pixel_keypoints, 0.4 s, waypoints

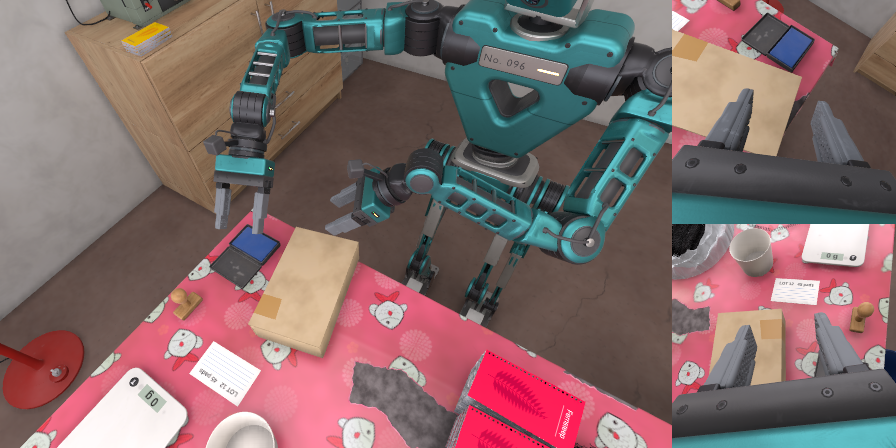R -177 1 697, -11 99 7, -97 -13 19, 61. L 1 -20 772, -71 33 62, 14 -80 58, 61. Camera 778, -8 -60 -80

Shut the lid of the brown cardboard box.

done
